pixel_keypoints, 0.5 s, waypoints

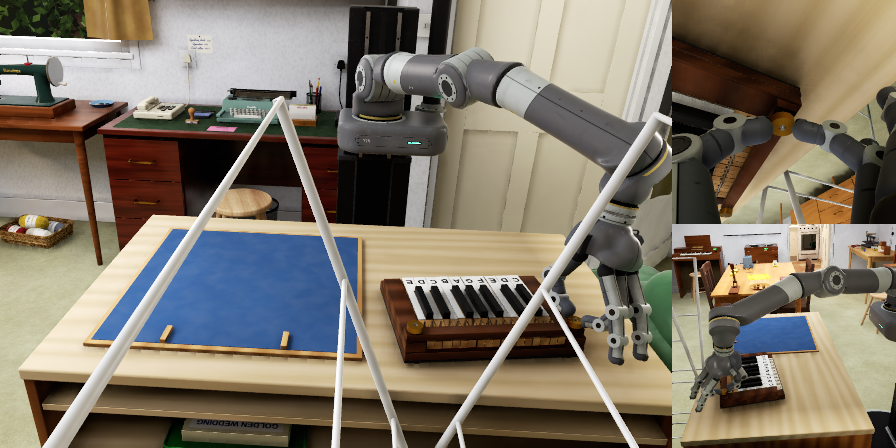R 399 159 897, -19 94 28, 47 34 -82, 17, tips 0 -22 158, 30 97 175, 0 18 160, -30 95 176. Base. Camera 570, 3 -91 -42

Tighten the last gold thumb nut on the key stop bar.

R761543502726633506749652498t500496500i500501500m500504500r500500500 B500500500
